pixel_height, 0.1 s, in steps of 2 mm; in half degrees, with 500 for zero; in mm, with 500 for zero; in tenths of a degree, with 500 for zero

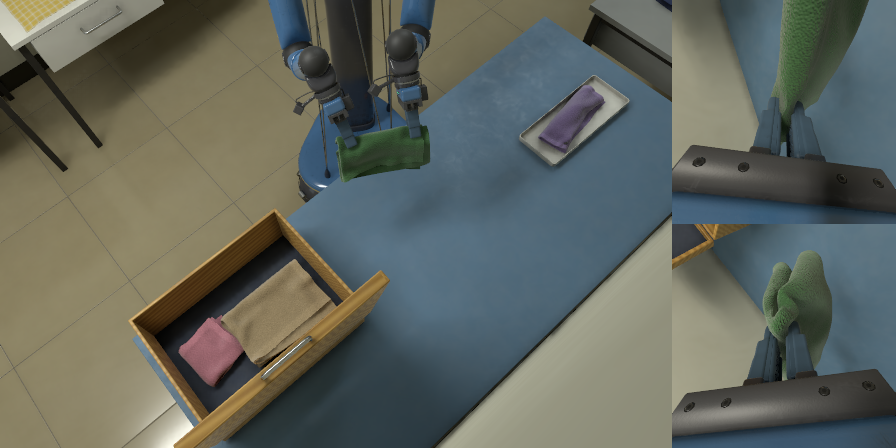R -49 1251 839, 37 74 -57, -10 64 76, 12. L 119 1252 861, 15 76 -63, -10 64 76, 13. Base. Camera 2425, -6 90 43, 100 7 0

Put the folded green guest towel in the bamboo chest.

R349140587500499500495 L413131586500500500494 B511462517
